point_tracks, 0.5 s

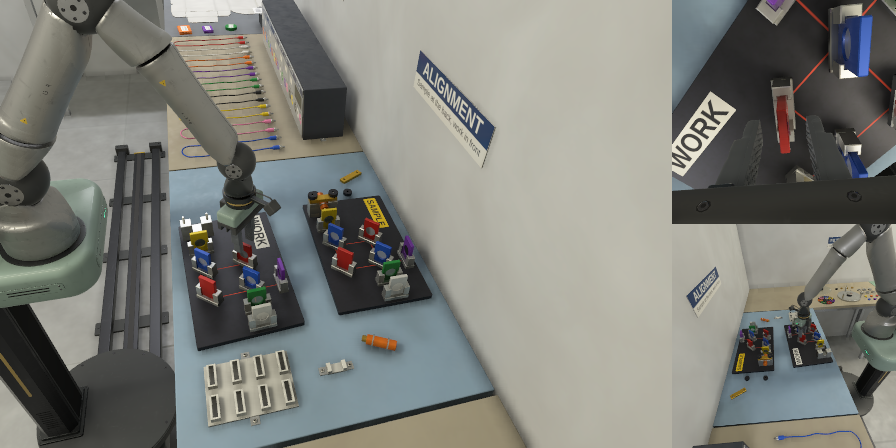R -212 39 1093, -6 74 67, -44 59 -68, 35. Base. Camera 869, 7 -74 -67
0: (239.3, 200.1, 1.012)
1: (249.9, 232.9, 1.111)
2: (236.3, 247.5, 1.074)
base: (0.000, 0.000, 0.000)

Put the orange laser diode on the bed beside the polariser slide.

0: (278.4, 214.9, 0.958)
1: (284.6, 247.9, 1.057)
2: (273.2, 264.2, 1.019)
